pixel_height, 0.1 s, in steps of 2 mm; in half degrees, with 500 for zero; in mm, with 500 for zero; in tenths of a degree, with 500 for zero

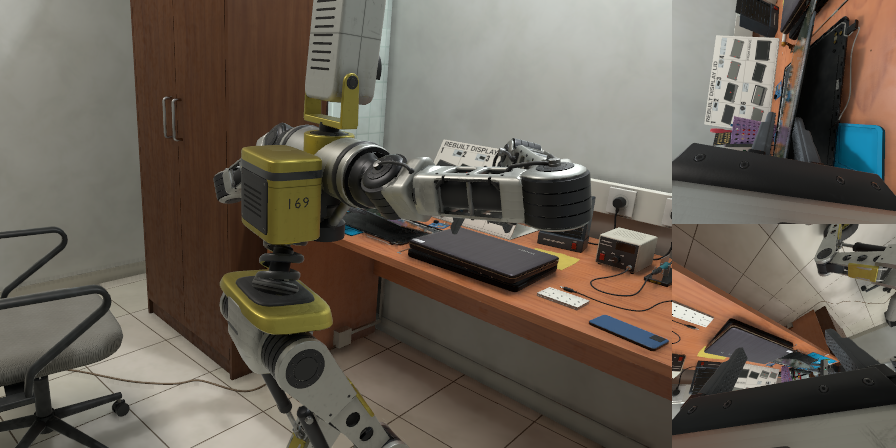R 325 343 1157, -12 82 56, -98 0 -21, 110. L 112 483 1806, 92 32 24, -29 95 -14, 25. Base. Camera 1320, 1 29 96, 100 -4 0

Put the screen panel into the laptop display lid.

R481226488500500500500 L363206417500500500499 B500500500
